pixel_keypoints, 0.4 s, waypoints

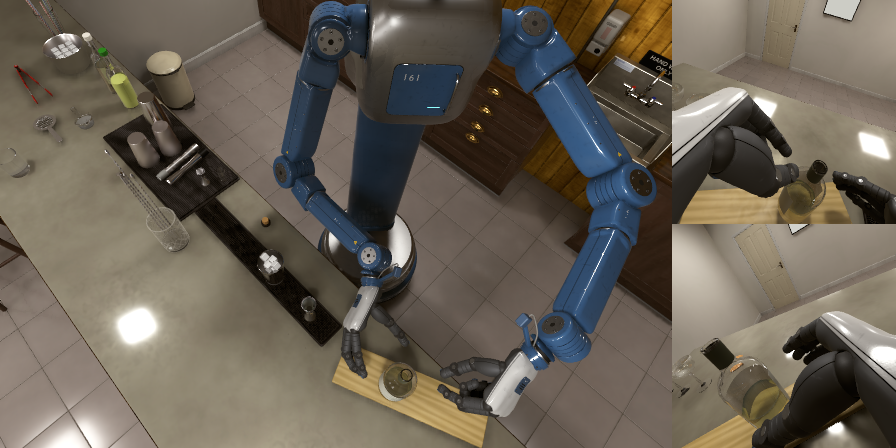R 131 368 1094, 47 88 6, -83 46 -31, 128, tips 21 -8 177, 30 141 178, 5 142 178, -18 142 173, -40 142 149. L 263 374 926, -73 16 67, 25 -85 47, 2, tips 21 -49 176, 23 -84 178, 9 -62 106, -14 -57 94, -30 -55 85. Camera 1267, 3 -48 -88

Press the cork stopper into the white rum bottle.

R526638500562676496528711504t500493498i492507498m503420437r503415441l510416477 L659742500610723502608743498t500501501i499499501m500500500r500500500l501500500
